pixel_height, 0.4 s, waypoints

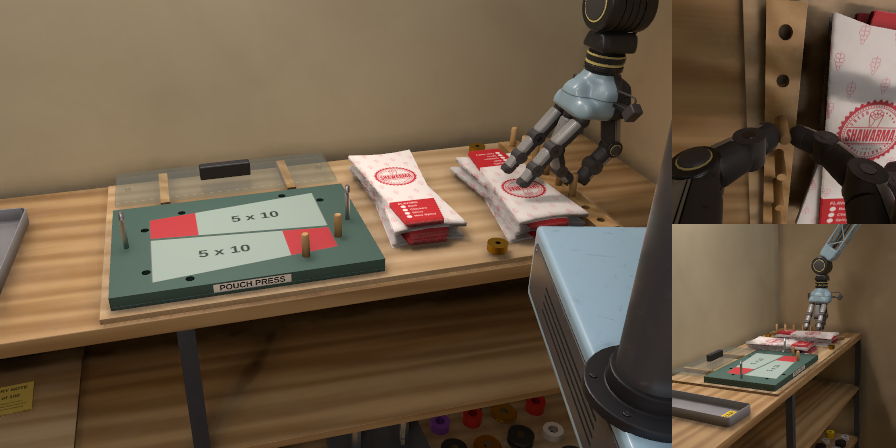R 400 515 1092, -9 100 -2, -96 -9 -25, 7, tips 0 -16 175, 30 113 166, 0 14 177, -30 111 168. Camera 582, -1 49 87, 100 1 0

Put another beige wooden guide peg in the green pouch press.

R569135138500500500493t500509496i500491506m500485494r500492505
